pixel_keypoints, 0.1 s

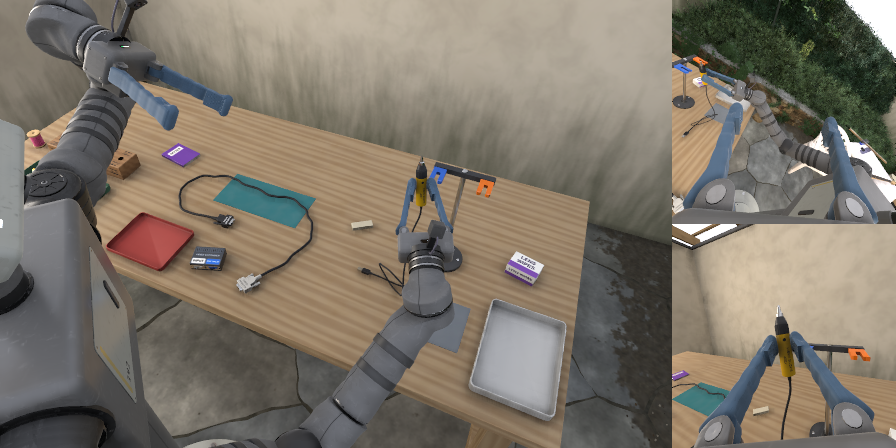R 173 -74 937, 5 -84 53, 99 -2 -13, 20. L -200 -166 675, 84 53 -9, -31 34 -89, 124. Camera 961, 0 -69 -72

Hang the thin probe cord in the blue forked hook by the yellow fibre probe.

R590512518588429496598430498 L297268500
